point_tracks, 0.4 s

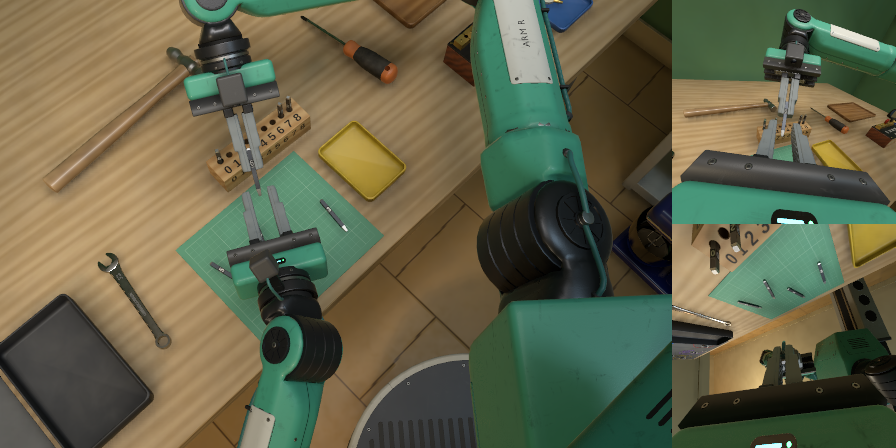R -111 -83 865, 21 94 27, 97 -24 7, 5. L -96 -30 844, -28 -82 51, 96 -26 11, 22. Camera 930, 1 -37 -93
0: (226.5, 67.7, 0.832)
1: (240.9, 161.8, 0.864)
2: (259.7, 157.3, 0.866)
10: (281.9, 280.0, 0.783)
11: (275.7, 195.2, 0.847)
12: (243.9, 203.5, 0.842)

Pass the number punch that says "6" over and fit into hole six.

0: (237.0, 56.6, 0.826)
1: (245.4, 148.3, 0.877)
2: (260.3, 146.7, 0.876)
10: (286.3, 321.0, 0.729)
11: (287.1, 225.1, 0.793)
12: (238.3, 237.9, 0.787)
